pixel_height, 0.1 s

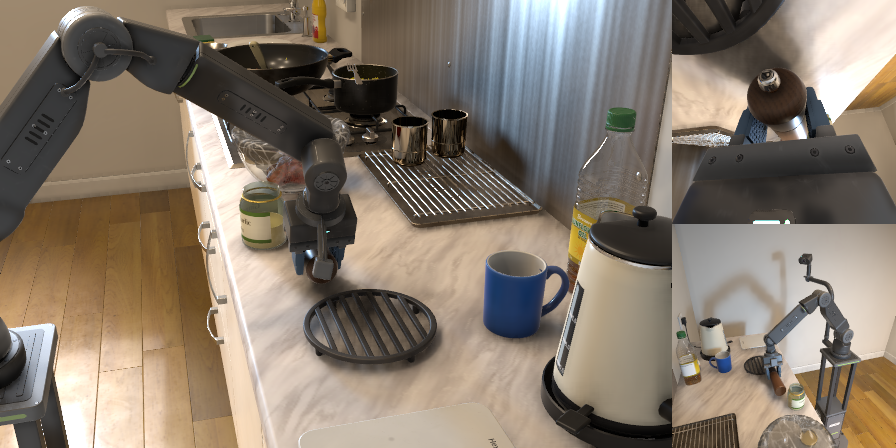R -39 522 1016, -9 92 37, -97 0 -25, 46. Camera 567, -1 42 91, 100 2 0

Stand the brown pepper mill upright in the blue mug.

R317231089490494491490
